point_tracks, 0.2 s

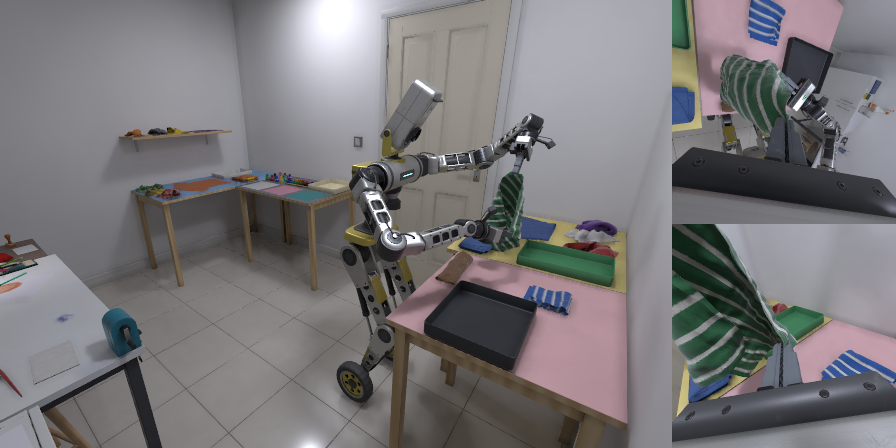R 641 36 1219, 92 11 37, 32 32 -89, 2. L 689 -202 1255, -37 92 -12, -53 -32 -78, 2. Base. Camera 1429, -2 -94 -34
0: (482.7, 229.5, 1.175)
1: (504.8, 231.8, 1.229)
2: (509.4, 233.8, 1.209)
10: (524.4, 142.5, 1.269)
11: (514.5, 169.1, 1.246)
12: (515.1, 171.6, 1.263)
base: (0.000, 0.000, 0.000)

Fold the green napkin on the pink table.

0: (480.7, 226.2, 1.174)
1: (504.0, 230.2, 1.223)
2: (508.0, 232.0, 1.204)
10: (523.5, 141.8, 1.272)
11: (513.7, 168.8, 1.253)
12: (514.8, 171.0, 1.267)
